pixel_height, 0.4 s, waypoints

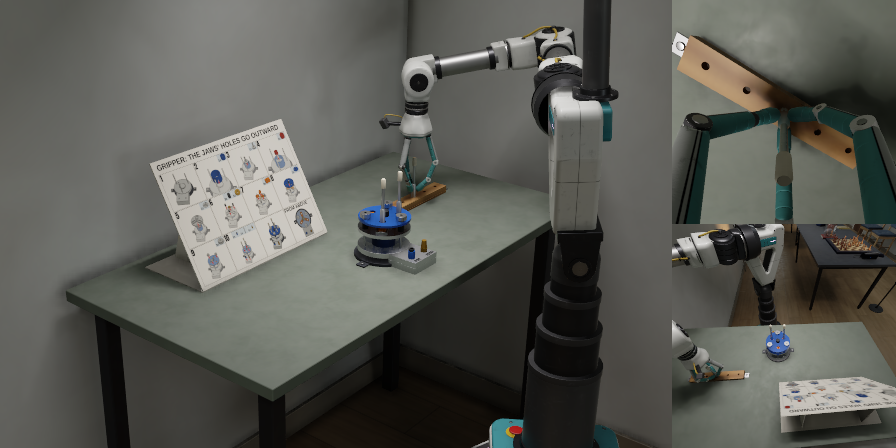R 209 993 2535, 0 100 0, 61 0 80, 10, tips 0 -11 200, 9 6 200, -10 6 200. Base. Camera 1043, 0 40 92, 100 -1 0

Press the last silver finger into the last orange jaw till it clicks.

R413182059500500500490t500506498i493496497m508495497 B500500500
